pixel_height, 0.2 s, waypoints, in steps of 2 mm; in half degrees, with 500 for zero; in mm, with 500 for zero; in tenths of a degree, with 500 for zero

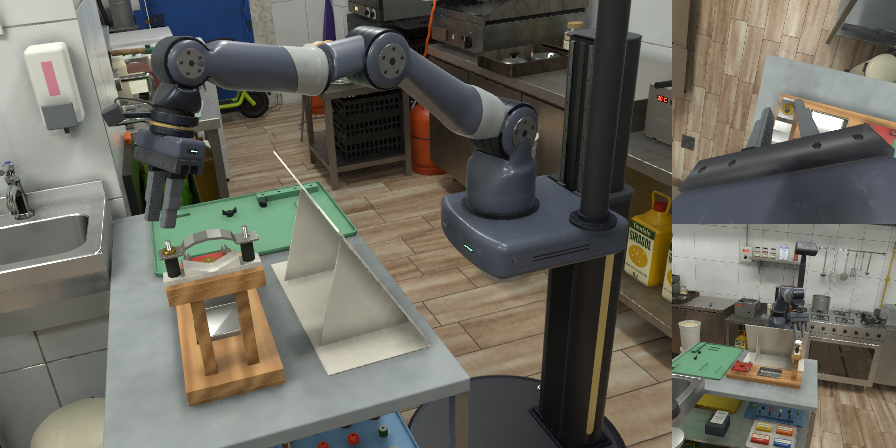R -290 374 844, -26 93 -27, -72 0 69, 33. Base. Camera 1556, -4 43 90, 100 8 0

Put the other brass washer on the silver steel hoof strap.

R159216591 B501484502
